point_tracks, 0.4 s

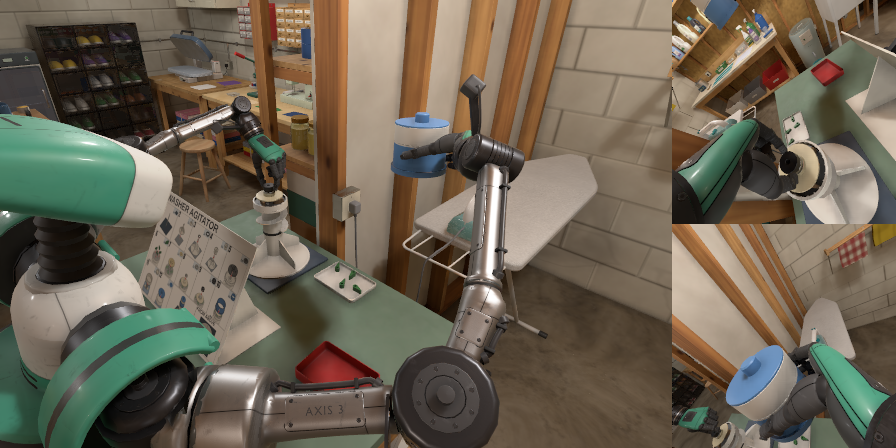R 174 -143 756, -60 -4 80, 76 -30 57, 91, tips 15 -10 124, 20 96 126, 3 96 126, -13 93 122, -28 94 107. L -191 -114 1135, 0 87 50, -82 -29 50, 19, tips 15 -23 125, 15 -71 126, 6 -43 74, -9 -40 66, -21 -39 60. Base. Camera 738, 0 -87 -50
0: (483.0, 140.1, 0.661)
1: (406.9, 154.3, 0.724)
2: (444.0, 142.7, 0.788)
3: (0.015, -0.010, 0.124)
4: (0.020, 0.096, 0.126)
5: (0.003, 0.096, 0.126)
6: (-0.013, 0.093, 0.122)
7: (-0.028, 0.094, 0.107)
10: (264.5, 142.6, 1.075)
11: (263.3, 181.6, 1.145)
12: (273.2, 184.8, 1.125)
13: (0.015, -0.023, 0.125)
14: (0.015, -0.071, 0.126)
15: (0.006, -0.043, 0.074)
16: (-0.009, -0.040, 0.066)
17: (-0.021, -0.039, 0.060)
base: (0.000, 0.000, 0.000)

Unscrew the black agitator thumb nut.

0: (482.4, 139.5, 0.660)
1: (408.9, 153.0, 0.728)
2: (441.2, 142.9, 0.783)
3: (0.015, 0.024, 0.128)
4: (0.020, 0.076, 0.127)
5: (0.004, 0.083, 0.126)
6: (-0.012, 0.089, 0.123)
7: (-0.028, 0.095, 0.107)
10: (264.5, 142.8, 1.075)
11: (265.1, 182.5, 1.139)
12: (271.0, 184.1, 1.130)
13: (0.016, -0.040, 0.121)
14: (0.017, -0.052, 0.121)
15: (0.006, -0.043, 0.070)
16: (-0.009, -0.040, 0.062)
17: (-0.020, -0.039, 0.056)
